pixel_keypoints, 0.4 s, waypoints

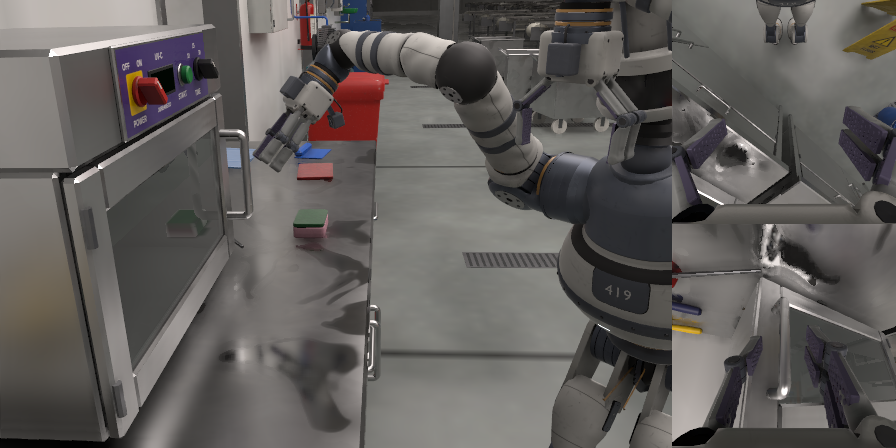R -121 -125 1082, -59 81 -2, 44 30 -85, 50. L 295 -92 773, 2 94 35, 66 25 -71, 120. Camera 465, -2 -94 -35

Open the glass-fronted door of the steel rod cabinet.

R444355512399433492421444501 L740246500
